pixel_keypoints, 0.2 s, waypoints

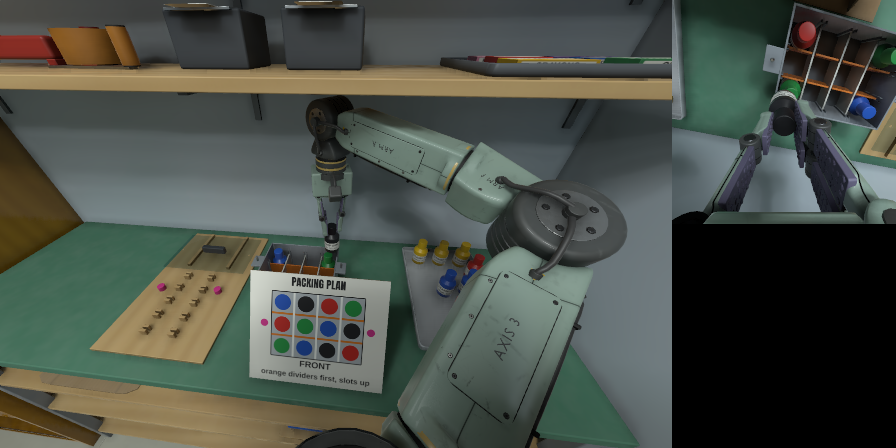R -10 1 578, 0 80 60, -99 7 -9, 22. Base. Camera 527, 0 -80 -60

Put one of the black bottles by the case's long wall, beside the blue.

R469432505480497505466499504 B500500500
